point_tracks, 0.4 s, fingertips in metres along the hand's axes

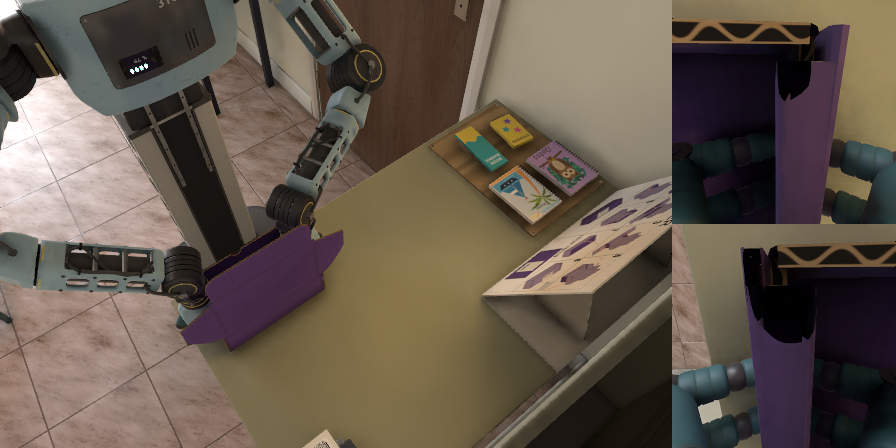R -241 200 1022, 5 55 84, 81 -51 28, 3, tips 19 -10 107, 19 9 106, -19 9 106, -19 -10 107. L -69 91 1084, 5 55 83, 80 -52 29, 3, tips 19 12 107, 19 -7 107, -19 -8 107, -19 11 107. Base. Camera 938, -5 -55 -83
0: (197.8, 297.6, 0.922)
1: (209.3, 326.4, 1.019)
2: (219.5, 319.9, 1.025)
3 thumb: (0.019, -0.010, 0.107)
4 index: (0.019, 0.009, 0.106)
5 middle: (-0.019, 0.009, 0.106)
6 ring: (-0.019, -0.010, 0.107)
10: (296.1, 236.1, 0.984)
11: (307.1, 263.1, 1.087)
12: (298.2, 269.0, 1.080)
13 thumb: (0.019, 0.012, 0.107)
14 index: (0.019, -0.007, 0.107)
15 middle: (-0.019, -0.008, 0.107)
16 ring: (-0.019, 0.011, 0.107)
base: (0.000, 0.000, 0.000)

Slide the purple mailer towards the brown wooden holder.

0: (199.1, 297.8, 0.923)
1: (210.8, 326.3, 1.020)
2: (219.6, 320.7, 1.026)
3 thumb: (0.019, -0.002, 0.101)
4 index: (0.019, -0.004, 0.095)
5 middle: (-0.019, -0.004, 0.095)
6 ring: (-0.019, 0.003, 0.096)
10: (297.6, 236.2, 0.984)
11: (307.7, 263.5, 1.087)
12: (299.9, 268.6, 1.081)
13 thumb: (0.019, 0.003, 0.099)
14 index: (0.019, 0.007, 0.094)
15 middle: (-0.019, 0.007, 0.093)
16 ring: (-0.019, -0.003, 0.096)
base: (0.039, 0.056, 0.002)
